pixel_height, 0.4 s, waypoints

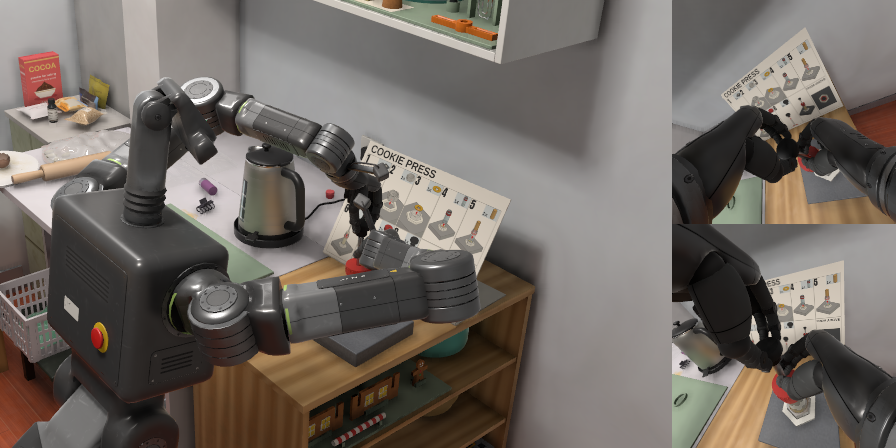R 93 908 1590, -52 61 61, 76 0 65, 4, tips 10 36 123, 20 55 125, 5 55 125, -10 43 56, -22 42 51. L 92 844 1591, 1 100 0, -57 1 -82, 29, tips 15 -23 124, 24 -67 125, 5 -68 125, -10 -43 56, -22 -42 51. Base. Camera 1114, 2 47 88, 100 -4 0

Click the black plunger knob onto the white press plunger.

R361250204500500500496t511539478i499480490m500479487r500500500l501499501 L361221272499499501485t505456480i497523492m500522490r500500500l500500500 B500500500
